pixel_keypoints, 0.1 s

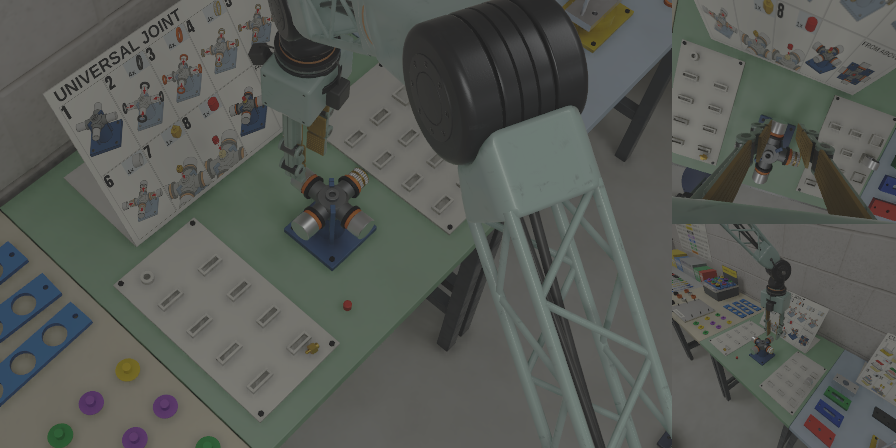R -46 -109 1482, -3 51 86, 52 -73 45, 50. Base. Camera 1359, 3 -51 -86

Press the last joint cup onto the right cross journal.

R487298494480397493490344496 B500500500
